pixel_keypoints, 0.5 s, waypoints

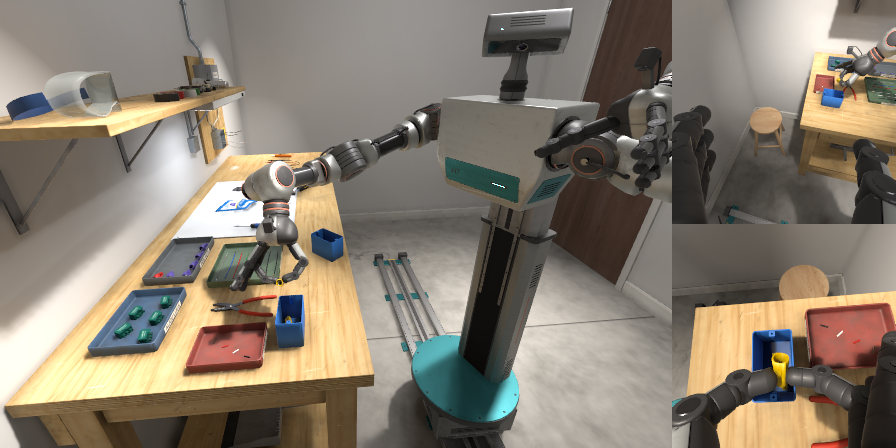R -123 130 694, 7 99 -15, -100 6 -6, 6, tips 0 -15 128, 23 91 139, 0 9 131, -23 85 142. L 381 -102 481, -81 59 -3, -28 -33 90, 126, tips 0 76 145, 23 -74 147, 0 -74 147, -23 -74 147. Base. Camera 543, -2 -90 -44

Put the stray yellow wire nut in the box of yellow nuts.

R440518464448602464439604463t500503498i500500500m500495497r500498501 L811329501708389501805410501
